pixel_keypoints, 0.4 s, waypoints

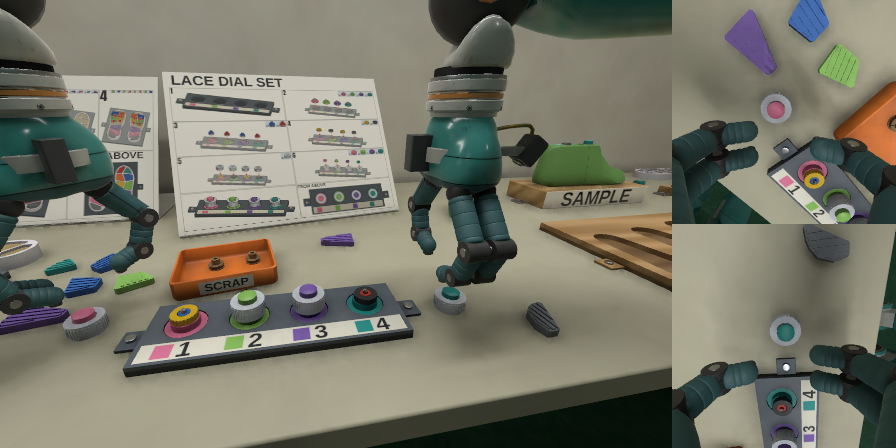R 109 43 302, 1 93 37, 17 37 -91, 40, tips 0 -29 130, 12 28 131, -12 28 131. L -230 56 268, 1 93 38, 52 -33 79, 40, tips 0 29 130, 12 -28 131, -12 -28 131. Base. Head -15 22. Camera 1055, 0 -93 -37

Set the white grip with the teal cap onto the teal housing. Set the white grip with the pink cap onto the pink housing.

R634386507602541504633583504t500500501i500500500m500500500 L184394504274567502194614503t500500501i500500500m500500500 E500500
